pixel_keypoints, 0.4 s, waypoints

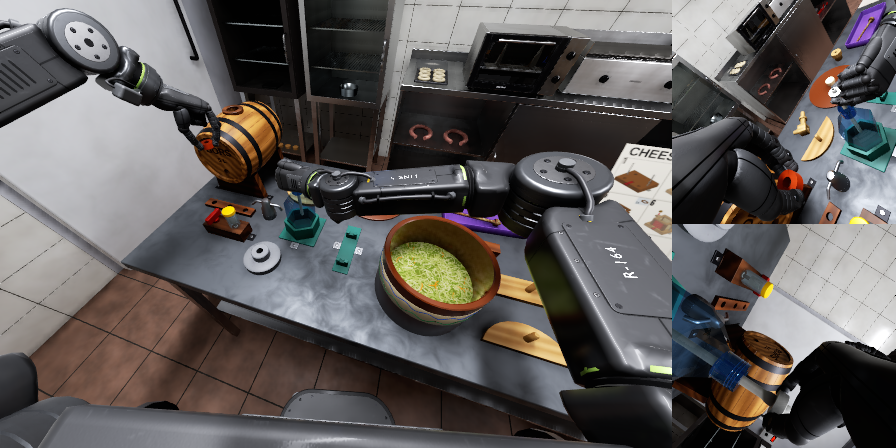R -104 -131 545, -10 -57 81, -99 11 -4, 10, tips 13 23 104, 13 53 105, 5 37 53, -8 36 47, -18 35 43. L -274 -175 479, 0 66 75, -68 56 -48, 16, tips 12 -22 104, 20 -50 106, 5 -52 106, -9 -36 47, -18 -36 43. Base. Head 3 49. Camera 548, 0 -66 -75

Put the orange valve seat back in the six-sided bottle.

R456473559463437548455437549t501512497i502489496m500500501r500500500l500500500 L342280500367379507377374492t501486496i499505498m500510495r500500500l501501501 B500500500 E500499
